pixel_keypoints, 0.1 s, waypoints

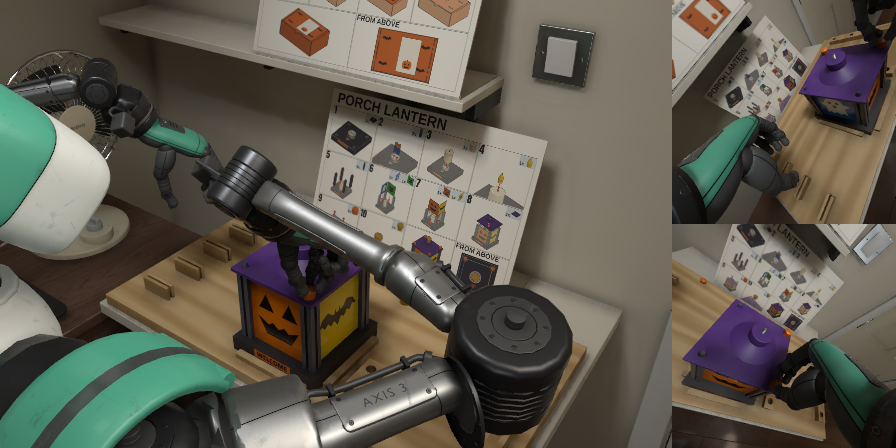R -35 79 892, 0 85 52, 72 -36 59, 5, tips 14 35 125, 25 55 126, 6 56 125, -10 40 66, -21 39 60. L -229 -43 1060, 0 85 52, -94 18 -30, 41, tips 15 -19 124, 21 -75 126, 4 -75 125, -13 -75 122, -27 -77 109. Base. Camera 1556, 0 -86 -52

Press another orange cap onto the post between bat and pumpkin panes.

R469482508467603508478594504t501508498i498497498m500495499r500500497l500500497 L346352501336463501374452500t500500501i500500500m500501500l500500500 B500500500
